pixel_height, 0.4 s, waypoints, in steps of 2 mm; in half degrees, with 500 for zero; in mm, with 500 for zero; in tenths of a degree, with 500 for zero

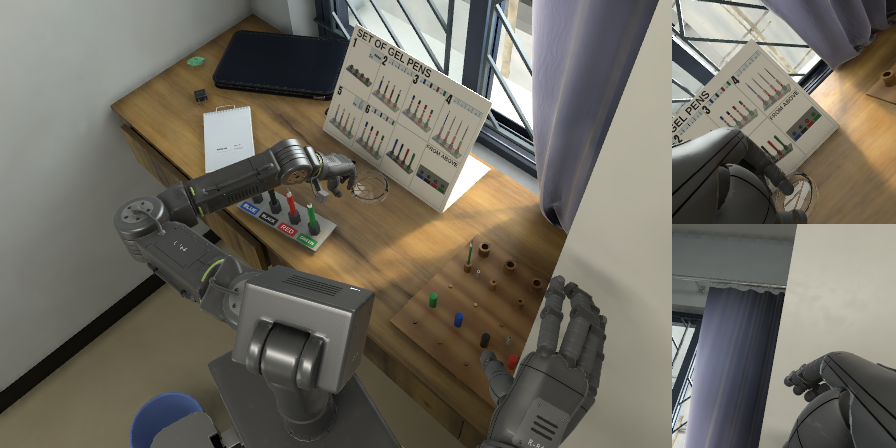R 123 525 248, 10 42 90, 58 -76 29, 81, tips 13 -10 103, 18 89 104, 3 90 105, -11 90 102, -24 88 86. L -71 1094 854, 5 100 4, -77 7 -64, 7, tips 12 -25 104, 13 -53 106, 5 -36 62, -8 -34 55, -18 -33 50. Base. Camera 2165, -7 82 57, 100 8 0

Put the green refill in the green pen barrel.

R524324820500500500500t500500500 L416205538498520504500t500500500i500500500m500500500r500500499l500500500 B500500500
